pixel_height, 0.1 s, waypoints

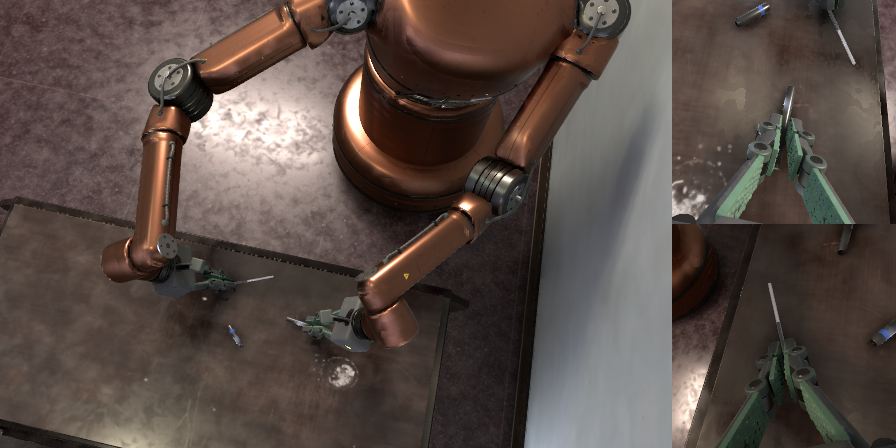R -194 1371 456, 57 82 12, 20 0 -98, 3. L 1 1370 361, -54 82 19, 33 0 94, 9. Camera 1394, 3 92 40, 100 -4 0

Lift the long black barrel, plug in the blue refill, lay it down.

R222276053500499500497 L313321053500500500491
